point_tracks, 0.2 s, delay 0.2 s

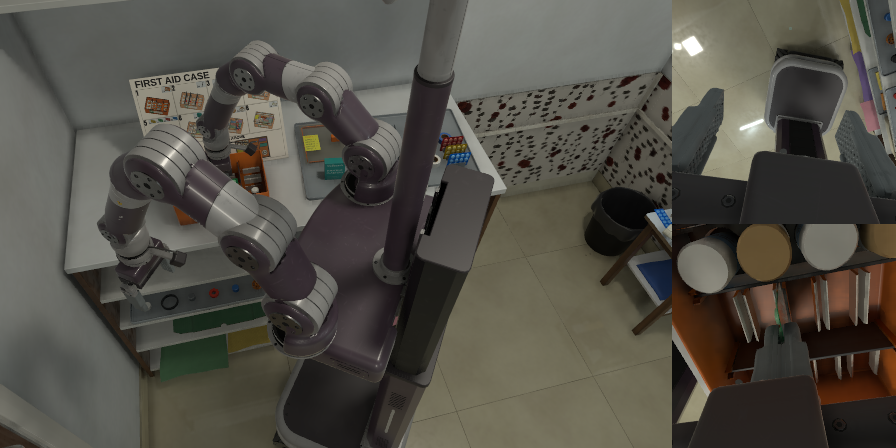R -317 -120 1450, -2 60 80, -23 -78 58, 3. L -394 134 1089, -2 61 79, 36 -74 57, 94. Base. Camera 1168, 2 -61 -80
0: (218.3, 151.7, 1.354)
1: (225.6, 184.4, 1.443)
2: (224.8, 178.6, 1.457)
10: (137.3, 253.7, 0.994)
11: (168.1, 264.0, 1.122)
12: (138.1, 306.4, 1.056)
base: (0.000, 0.000, 0.000)

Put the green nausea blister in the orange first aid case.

0: (219.5, 154.7, 1.363)
1: (226.4, 186.6, 1.453)
2: (225.6, 181.5, 1.464)
10: (137.3, 253.6, 0.994)
11: (168.1, 264.0, 1.122)
12: (138.1, 306.3, 1.057)
